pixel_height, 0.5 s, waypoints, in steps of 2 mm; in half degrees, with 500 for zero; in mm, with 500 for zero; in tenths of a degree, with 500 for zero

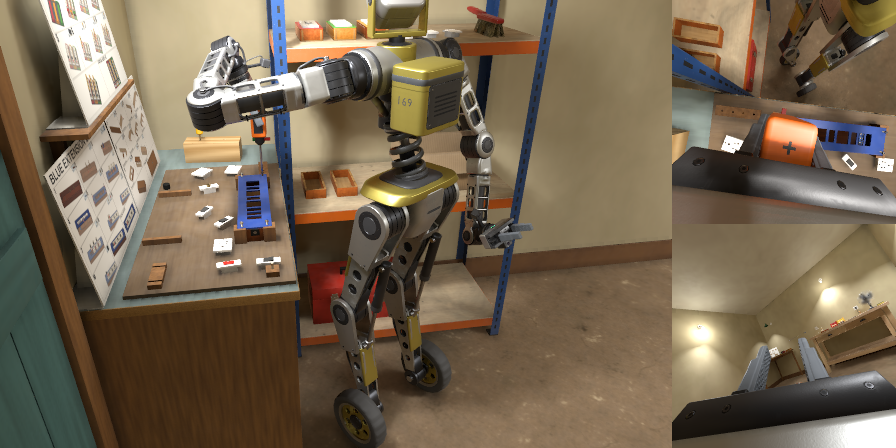R 531 723 1310, 43 -49 -76, -78 22 -59, 40. L -222 437 1467, 37 93 3, 7 0 -100, 42. Base. Camera 1504, 0 47 88, 100 1 0

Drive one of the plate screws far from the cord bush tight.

R522230390 L259122528500500500490 B500500500
